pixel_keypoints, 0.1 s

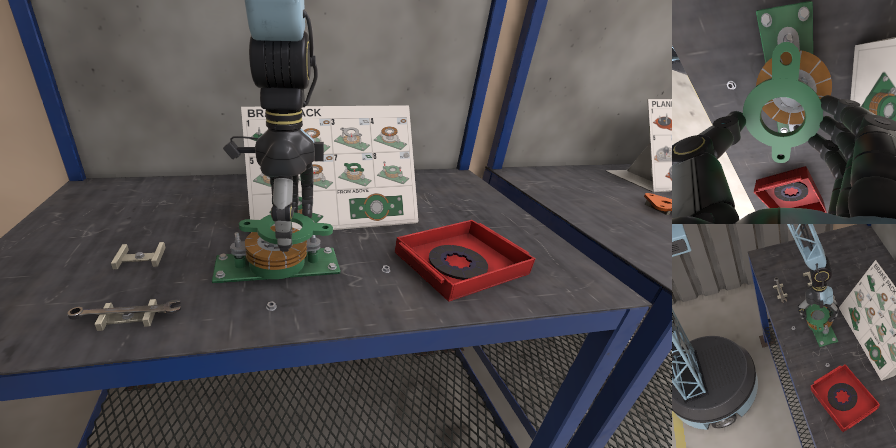R -89 -6 687, -2 87 49, 1 -49 87, 100, tips 0 -64 175, 30 55 178, 0 59 178, -30 48 178. Base. Camera 447, 4 -87 -49

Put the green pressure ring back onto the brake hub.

R440399517443509528444471505t500532498i500483499m500480499r500491499 B500500500
